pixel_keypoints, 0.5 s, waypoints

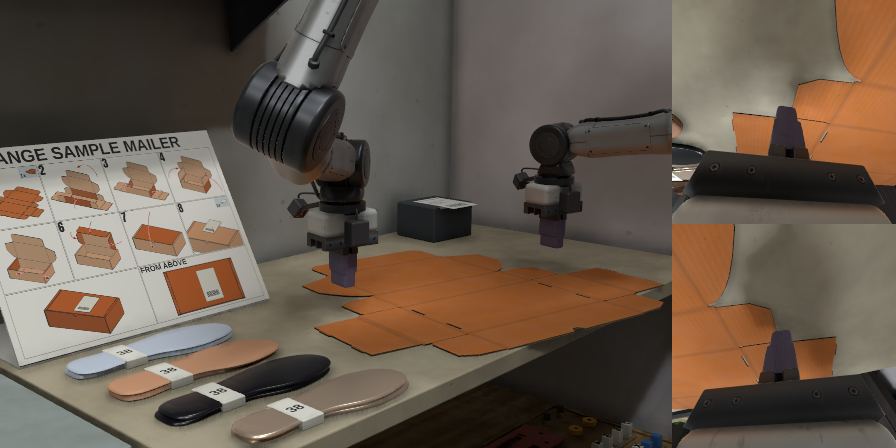R 388 29 1561, 1 98 20, 83 -11 54, 0. L 10 80 1315, 1 98 19, 83 -11 54, 0. Base. Camera 1193, -1 -98 -20

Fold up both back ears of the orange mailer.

R715450504 L506493505513606506499610504 B500500500
